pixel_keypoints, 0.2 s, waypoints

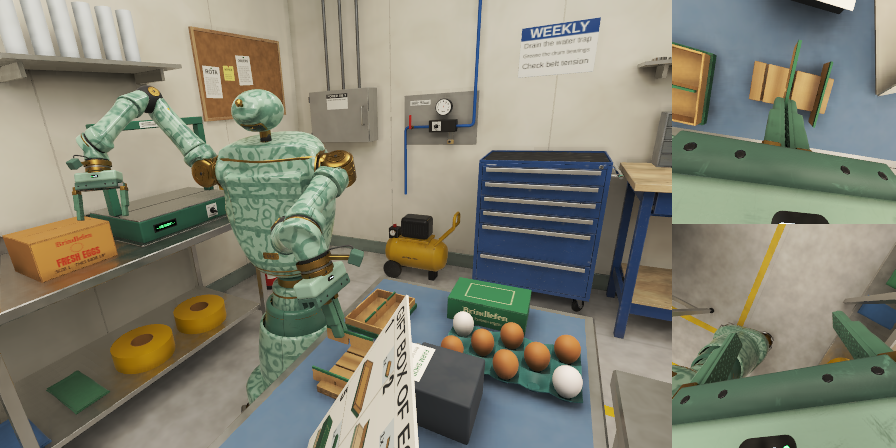R -669 -28 1041, 12 99 -2, -99 11 -11, 110. L 7 205 703, 33 93 13, -53 29 -80, 2. Base. Camera 501, -6 -95 -31

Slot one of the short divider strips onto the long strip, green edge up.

R264422500292480500244488500 L491536538509621542512615534 B500500500
